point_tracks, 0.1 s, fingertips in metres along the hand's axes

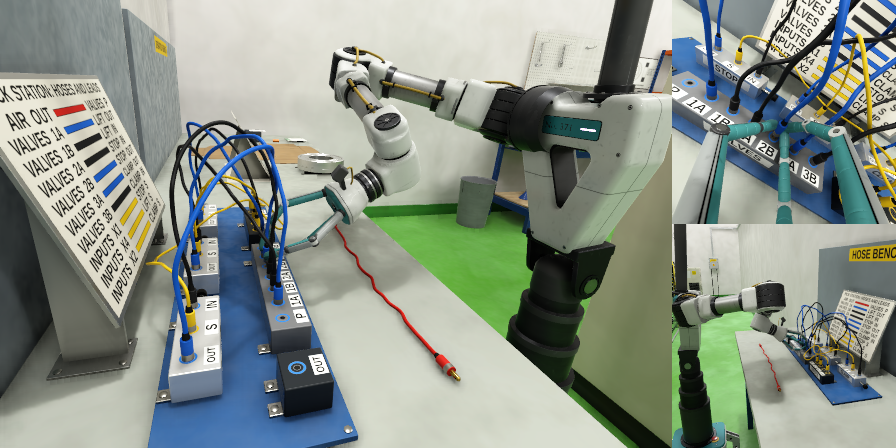R -121 47 653, -83 54 -16, -39 -35 85, 8, tips 0 -16 199, 6 4 197, -6 4 197. Base. Camera 354, 6 -94 -35
0: (322.7, 213.3, 0.672)
1: (268.3, 252.9, 0.641)
2: (264.6, 246.6, 0.664)
3 thumb: (0.000, -0.016, 0.199)
4 index: (0.006, 0.004, 0.197)
5 middle: (-0.006, 0.004, 0.197)
base: (0.000, 0.000, 0.000)

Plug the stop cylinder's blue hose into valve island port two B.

0: (323.4, 214.5, 0.673)
1: (269.2, 254.2, 0.644)
2: (265.8, 248.3, 0.666)
3 thumb: (0.000, 0.007, 0.190)
4 index: (0.003, -0.010, 0.193)
5 middle: (-0.004, -0.010, 0.193)
